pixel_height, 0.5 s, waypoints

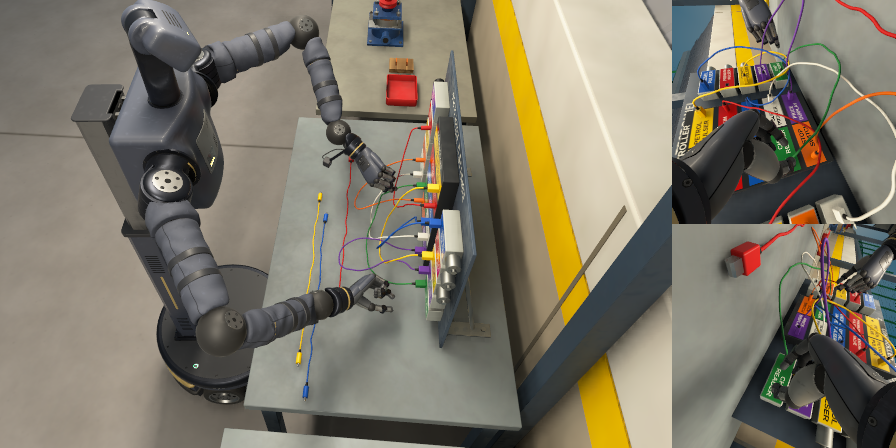R 139 1184 679, 88 44 -18, 18 4 98, 13, tips 15 27 124, 15 66 125, 6 44 74, -10 40 66, -21 39 59. L 167 1111 1041, 81 58 9, -12 1 99, 9, tips 15 -30 124, 16 -65 124, 6 -43 74, -10 -40 66, -21 -39 59. Base. Camera 1260, 0 78 62, 100 0 0

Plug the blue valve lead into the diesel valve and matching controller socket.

R371318071504543502499t500500500i500500500m500500500r500500500l500501500 L376188128500462500503t500503500i500500500m500500501r500500500l500499499 B500500500
